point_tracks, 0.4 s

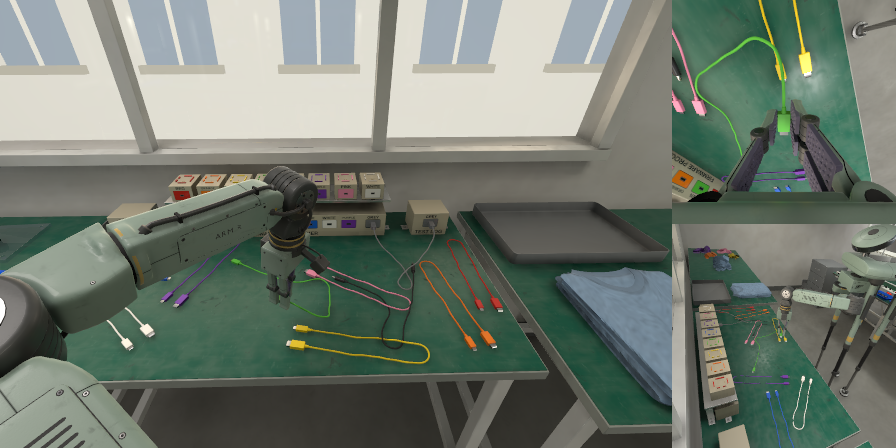R -108 145 645, -14 79 59, -44 48 -76, 16. Base. Camera 568, 0 -84 -54
0: (285.1, 250.1, 0.574)
1: (287.3, 287.7, 0.658)
2: (277.5, 299.1, 0.631)
base: (0.000, 0.000, 0.000)

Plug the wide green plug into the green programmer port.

0: (284.8, 250.1, 0.574)
1: (285.0, 290.2, 0.653)
2: (279.5, 296.5, 0.637)
base: (0.020, 0.047, 0.000)
